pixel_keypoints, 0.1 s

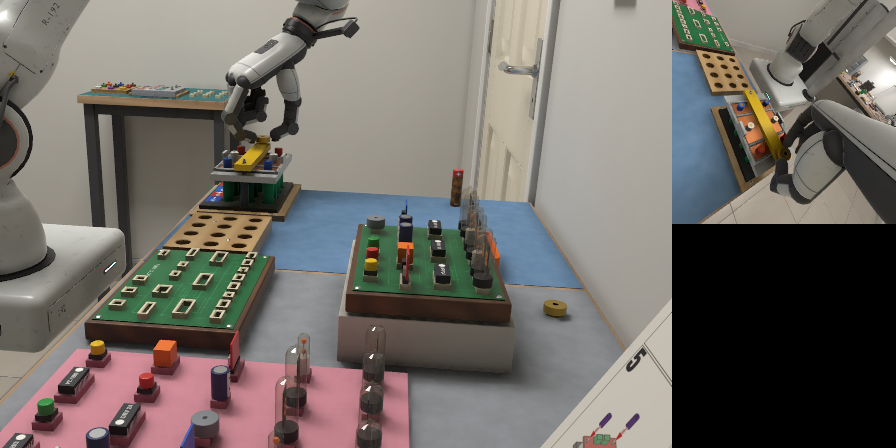R -131 -145 1253, -3 95 32, -86 13 -49, 13, tips 24 43 155, 25 90 156, 9 63 97, -13 57 87, -31 57 78. Base. Camera 338, 4 -95 -31

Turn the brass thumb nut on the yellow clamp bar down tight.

R425276501431376502421380497t500500500i499500500m500499507r499500503l501499506 B500500500
